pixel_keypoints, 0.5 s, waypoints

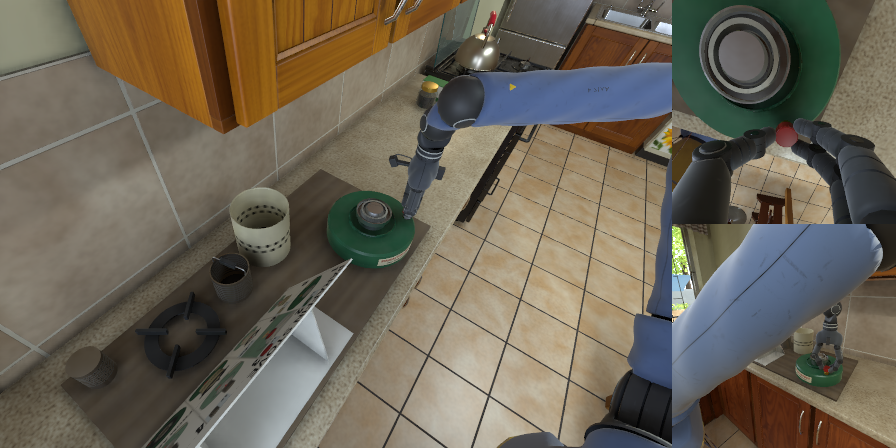R 203 -45 895, -7 65 75, 32 -70 64, 19, tips 0 -21 176, 15 21 178, -15 21 178. Camera 739, 8 -66 -75

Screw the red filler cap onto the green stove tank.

R584430510571484515572474504t500508497i500494498m500493498
